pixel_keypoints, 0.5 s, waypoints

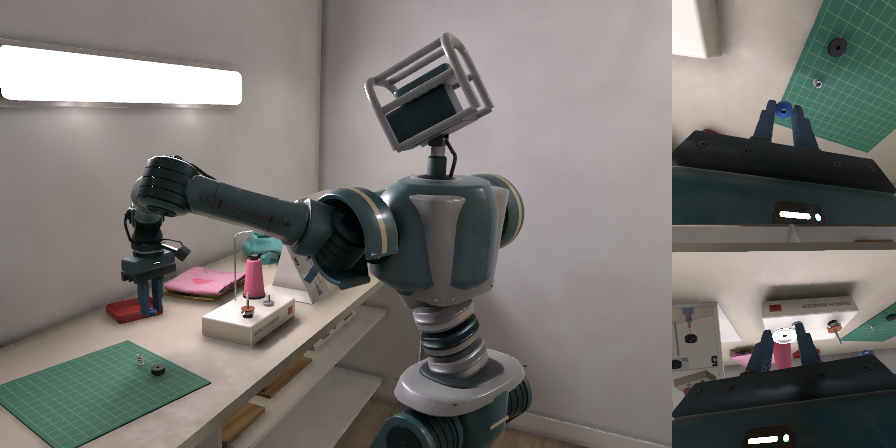R -62 128 1363, -54 80 27, -18 20 -96, 31. L -406 184 1192, -2 98 21, -49 17 -86, 23. Base. Camera 553, 3 -98 -21

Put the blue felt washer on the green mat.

R500518501477570498473578503 L286584493282666496295657491 B500500500
